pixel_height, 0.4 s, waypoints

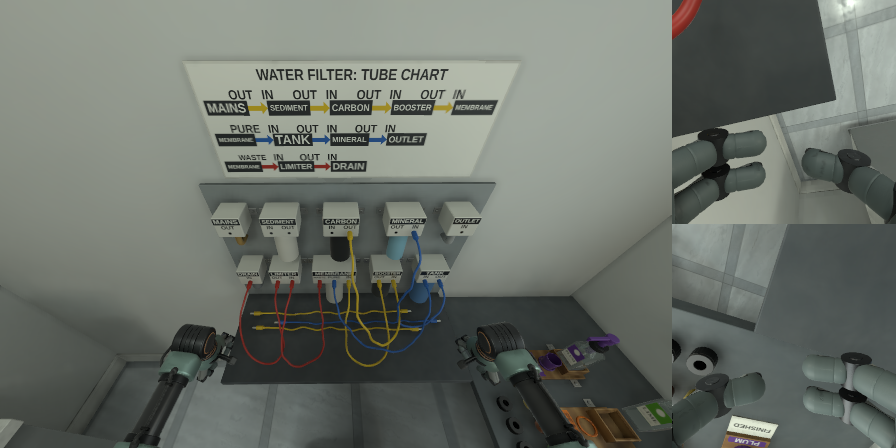R 425 778 242, 18 98 10, -40 -2 92, 23, tips 0 -21 129, 12 20 130, -12 19 130. L -369 788 255, -14 98 15, -34 10 -94, 22, tips 0 20 130, 12 -19 131, -12 -19 131. Base. Head 0 41. Camera 861, 0 66 75, 100 0 0

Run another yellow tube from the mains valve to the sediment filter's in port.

R478366065502518500501t500500500i500500500m500500500 L212365060497488502499t500500500i500499500m500500500 B500500500 E500501
